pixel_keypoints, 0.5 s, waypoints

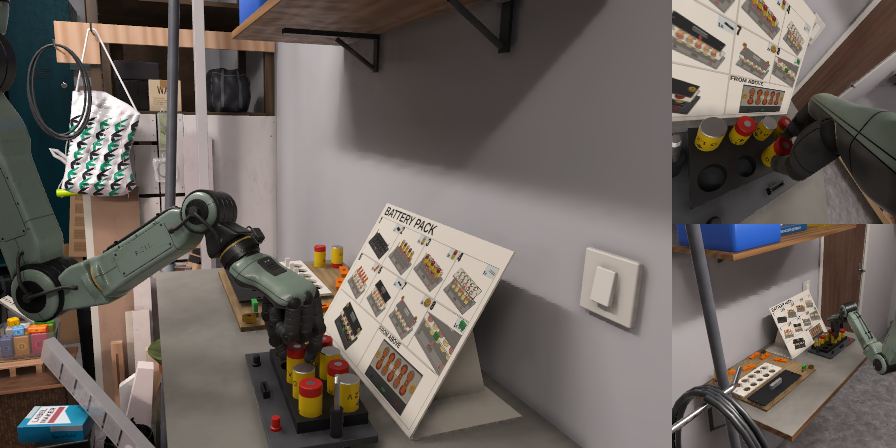R -63 201 850, 11 99 13, 86 -3 -50, 15, tips 20 33 148, 21 80 150, 8 54 76, -14 51 67. Base. Camera 453, 2 -98 -20

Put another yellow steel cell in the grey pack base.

R451590503455698499465700507t501514497i502487496m500500500r500500500
